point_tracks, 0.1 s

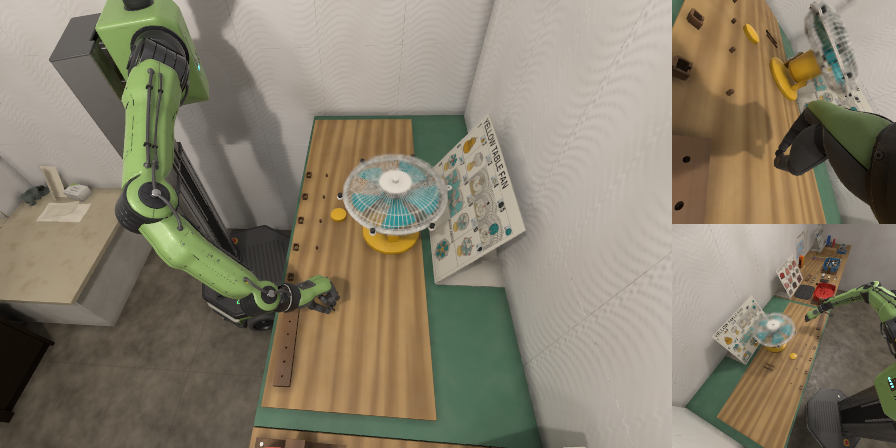R -17 211 886, 46 67 59, 62 -71 33, 1, tips 14 35 124, 16 58 126, 6 44 67, -10 42 60. Base. Camera 887, -7 -61 -79
0: (304.8, 277.9, 0.816)
1: (325.9, 307.9, 0.883)
2: (331.1, 301.3, 0.890)
3: (0.014, 0.035, 0.124)
4: (0.016, 0.058, 0.126)
5: (0.006, 0.044, 0.067)
6: (-0.010, 0.042, 0.060)
base: (0.000, 0.000, 0.000)

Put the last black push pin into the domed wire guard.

0: (302.3, 281.5, 0.803)
1: (321.3, 308.4, 0.880)
2: (326.7, 302.4, 0.885)
3: (0.015, 0.041, 0.123)
4: (0.017, 0.054, 0.125)
6: (-0.010, 0.042, 0.059)
